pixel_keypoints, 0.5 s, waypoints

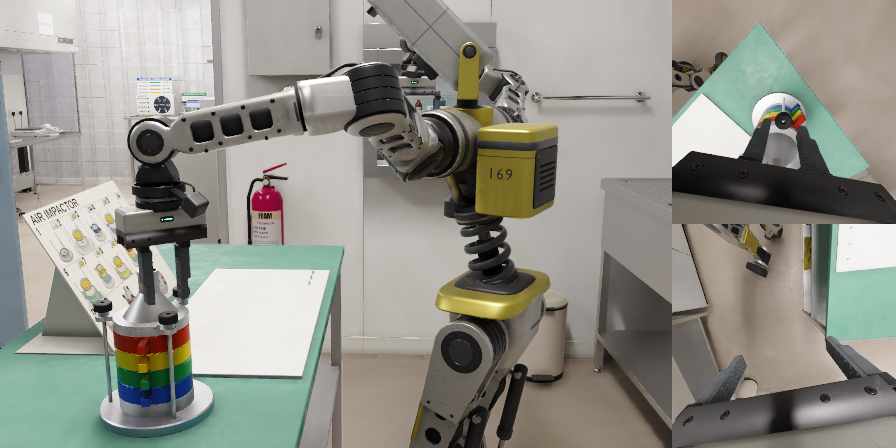R 201 -264 1803, 1 98 21, -100 2 -7, 110. L -234 94 945, 2 98 21, -84 12 -52, 36. Base. Camera 496, -1 -98 -21

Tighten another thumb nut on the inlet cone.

R576279500 L326499507 B500500500
